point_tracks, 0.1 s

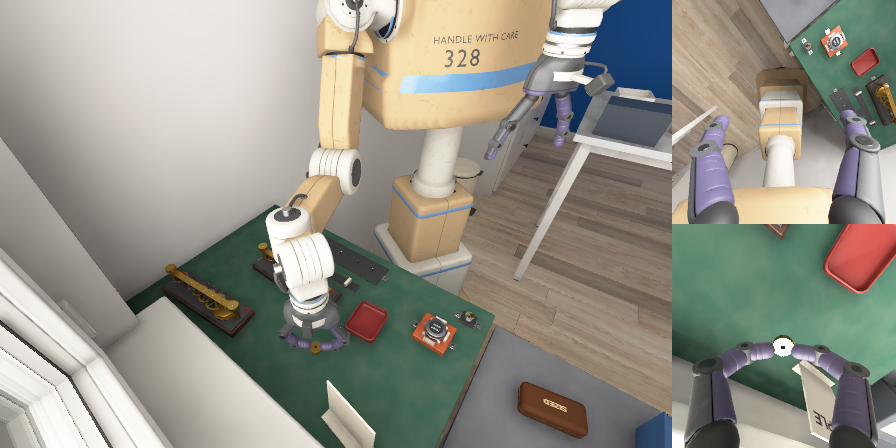R -37 233 583, 3 78 63, 99 5 -10, 17, tips 0 -18 130, 0 15 130. L 341 -140 557, 3 77 64, -96 21 -21, 126, tips 0 75 146, 0 -74 147. Base. Camera 1448, -2 -77 -64
0: (310.4, 308.8, 0.508)
1: (305.7, 346.5, 0.585)
2: (325.1, 348.3, 0.582)
3: (0.000, -0.018, 0.130)
4: (0.000, 0.015, 0.130)
10: (554.5, 72.4, 0.480)
11: (491.1, 151.2, 0.541)
12: (558.6, 138.5, 0.572)
13: (0.000, 0.075, 0.146)
14: (0.000, -0.074, 0.147)
base: (0.000, 0.000, 0.000)

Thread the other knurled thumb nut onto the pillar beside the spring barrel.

0: (314.6, 280.1, 0.533)
1: (314.0, 317.1, 0.615)
2: (323.5, 321.9, 0.606)
3: (0.000, -0.015, 0.128)
4: (0.000, 0.010, 0.127)
10: (554.5, 72.4, 0.480)
11: (491.2, 151.1, 0.542)
12: (558.7, 138.4, 0.572)
